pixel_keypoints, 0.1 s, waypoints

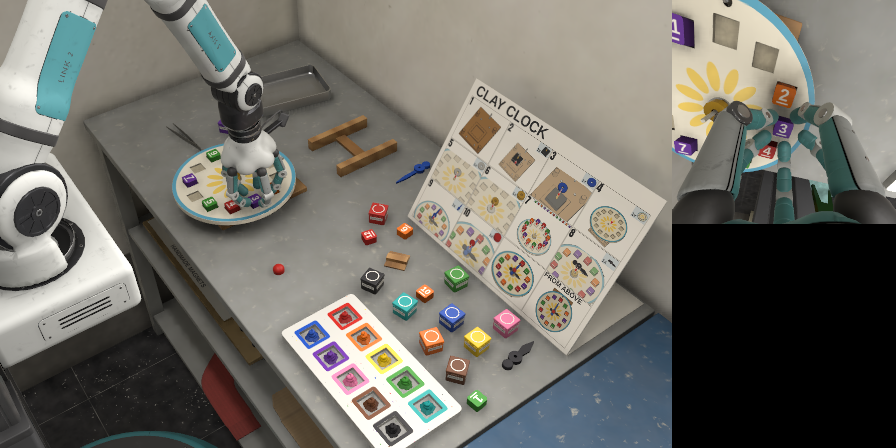R -156 -61 1508, 5 68 73, -6 73 -68, 35, tips 0 -25 146, 24 -8 146, 16 21 146, -14 21 146, -24 -7 146. Base. Camera 1838, -3 -73 -69

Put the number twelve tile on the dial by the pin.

R435376481444433482442466478t500498500i502499500m501502500r498502500l497499500 B500500500
